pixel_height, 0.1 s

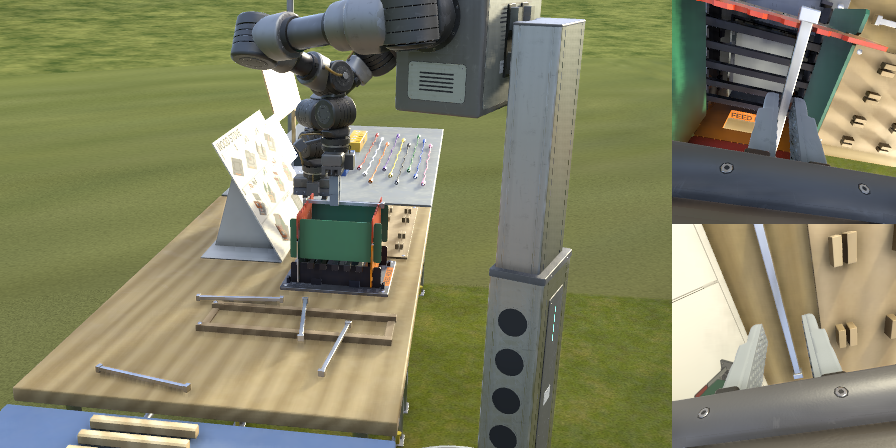R -50 656 2083, 0 100 0, 99 0 -15, 34. L 3 532 1851, 0 100 0, 15 0 99, 12. Base. Camera 708, 0 31 95, 100 -1 0

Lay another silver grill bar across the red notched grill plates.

R314219052 L333192193500500500503
